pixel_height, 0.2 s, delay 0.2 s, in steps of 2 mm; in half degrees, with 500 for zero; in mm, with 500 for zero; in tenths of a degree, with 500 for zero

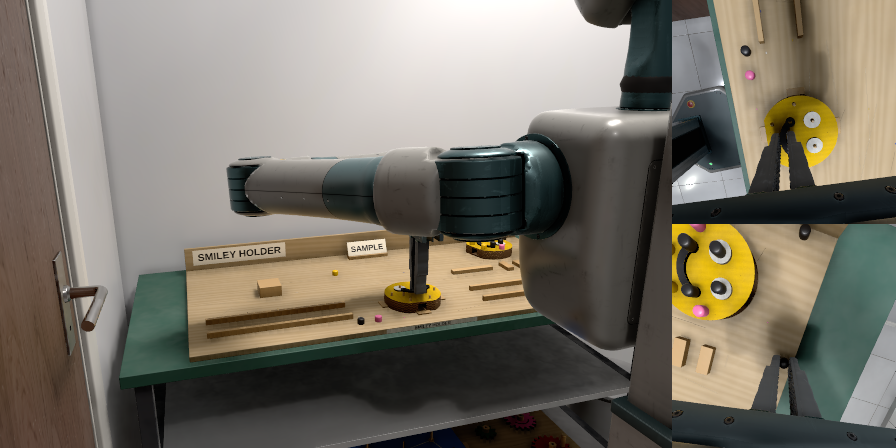R 569 484 1395, 0 100 0, 90 0 43, 14. L 169 455 1095, 0 100 0, -28 0 96, 11. Base. Camera 1334, 0 28 96, 100 1 0

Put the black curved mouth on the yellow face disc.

R550250425500500500487 L417289435500500500497 B500500500
